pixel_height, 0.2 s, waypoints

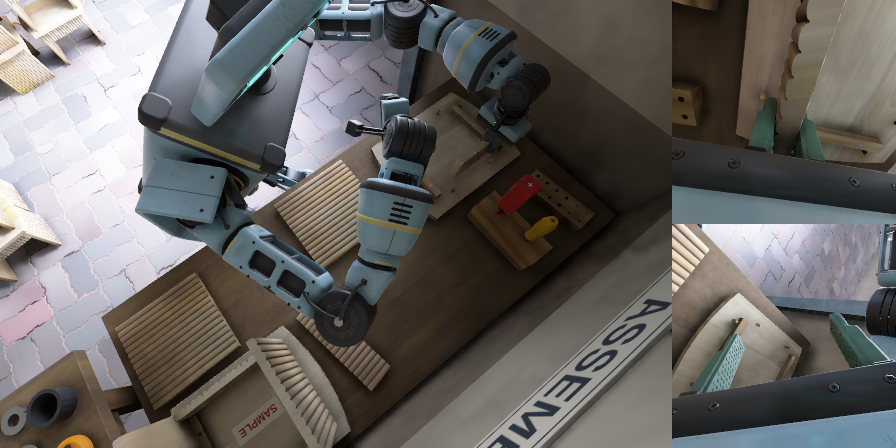R 73 631 459, -8 71 70, -7 -71 70, 92. L 352 787 491, 1 100 -1, -61 1 79, 17. Base. Camera 880, -6 94 33, 100 6 0

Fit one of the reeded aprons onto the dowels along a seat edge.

R386122249499500499500 L480161086499500500483 B500500500
